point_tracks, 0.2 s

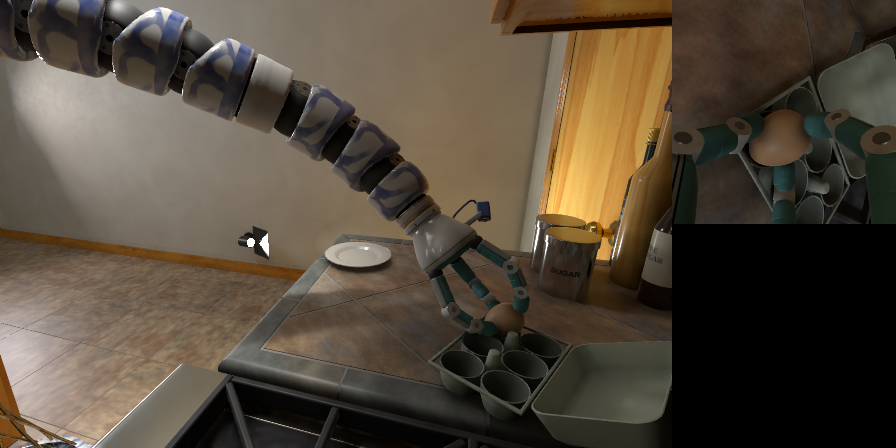R 215 115 493, 60 77 -22, -25 -8 -97, 36, tips 0 -25 146, 22 13 146, -24 14 146. Camera 318, -1 -95 -31
0: (438.7, 239.4, 0.519)
1: (496.0, 308.0, 0.520)
2: (503.5, 314.1, 0.466)
3: (0.000, -0.025, 0.146)
4: (0.022, 0.013, 0.146)
5: (-0.024, 0.014, 0.146)

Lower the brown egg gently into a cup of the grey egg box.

0: (438.9, 239.1, 0.519)
1: (497.2, 308.5, 0.512)
2: (502.7, 313.0, 0.473)
3: (-0.001, -0.019, 0.144)
4: (0.017, 0.010, 0.145)
5: (-0.017, 0.009, 0.143)
